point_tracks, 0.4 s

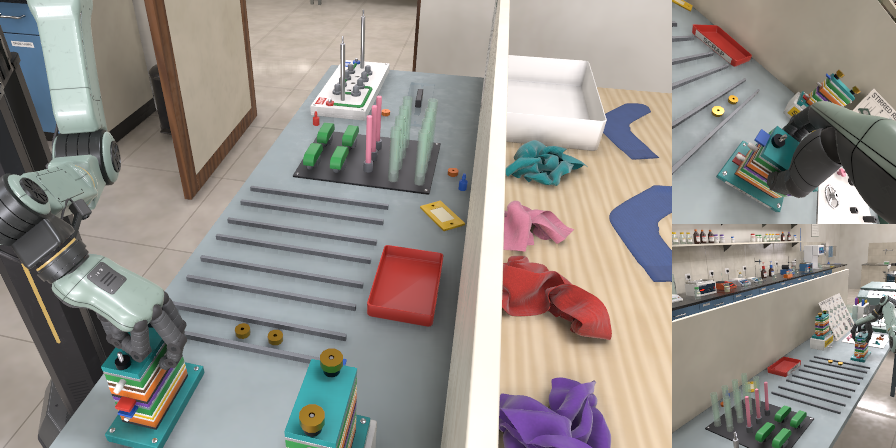R -272 179 795, 2 83 56, 97 13 -22, 50, tips 20 21 149, 31 90 150, 9 90 150, -13 50 72. Base. Camera 731, -1 -81 -59
0: (126.8, 283.3, 0.728)
1: (124.0, 343.4, 0.802)
2: (167.4, 352.1, 0.787)
3: (0.020, 0.021, 0.149)
4: (0.031, 0.090, 0.150)
5: (0.009, 0.090, 0.150)
6: (-0.013, 0.050, 0.072)
base: (0.000, 0.000, 0.000)

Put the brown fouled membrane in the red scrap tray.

0: (123.6, 281.3, 0.725)
1: (125.6, 342.8, 0.798)
2: (160.0, 349.7, 0.785)
3: (0.022, 0.047, 0.144)
4: (0.030, 0.077, 0.148)
5: (0.008, 0.077, 0.147)
6: (-0.013, 0.051, 0.068)
